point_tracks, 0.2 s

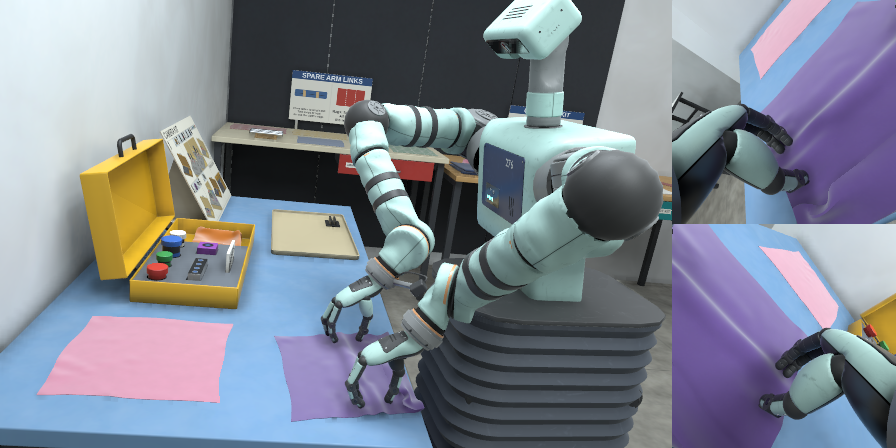R 20 203 1022, -11 95 28, -97 -5 -22, 32, tips 13 17 104, 17 62 105, 3 62 106. L 58 259 845, -10 96 28, 97 4 22, 32, tips 13 -17 105, 18 -62 105, 3 -62 105. Base. Camera 488, 11 -96 -28
0: (353.9, 273.3, 0.988)
1: (359.9, 334.7, 1.028)
2: (331.9, 334.6, 1.016)
3: (0.013, 0.017, 0.104)
4: (0.017, 0.062, 0.105)
5: (0.003, 0.062, 0.106)
10: (383.4, 322.9, 0.812)
11: (389.9, 395.0, 0.851)
12: (356.7, 396.0, 0.839)
13: (0.013, -0.017, 0.105)
14: (0.018, -0.062, 0.105)
15: (0.003, -0.062, 0.105)
base: (0.000, 0.000, 0.000)

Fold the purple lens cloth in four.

0: (353.8, 273.8, 0.989)
1: (359.9, 335.2, 1.028)
2: (331.7, 335.0, 1.017)
3: (0.012, 0.016, 0.104)
10: (383.2, 324.3, 0.813)
11: (389.9, 396.3, 0.852)
12: (356.4, 397.3, 0.840)
15: (0.003, -0.061, 0.105)
